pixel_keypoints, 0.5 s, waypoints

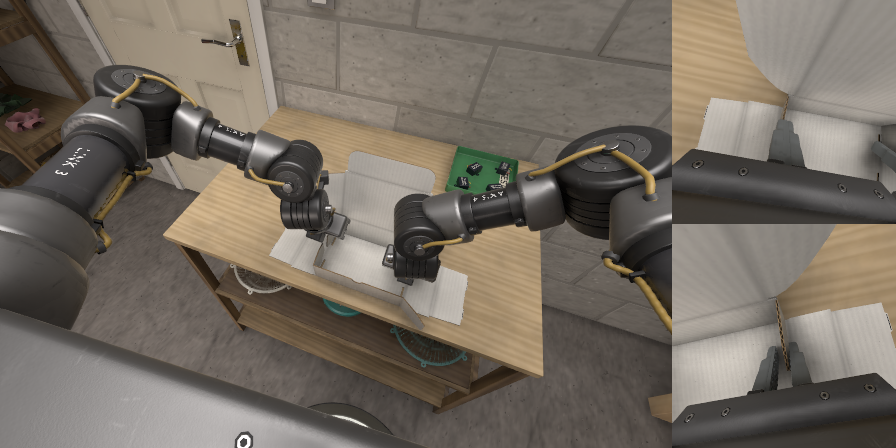R 174 103 731, 17 21 96, 93 30 -23, 16. L -11 7 738, 20 16 97, 91 32 -25, 0. Base. Head 15 52. Camera 664, 0 -61 -79

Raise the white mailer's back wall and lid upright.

R578559502569562499578566504 L482492505498507504491503504 B500500500
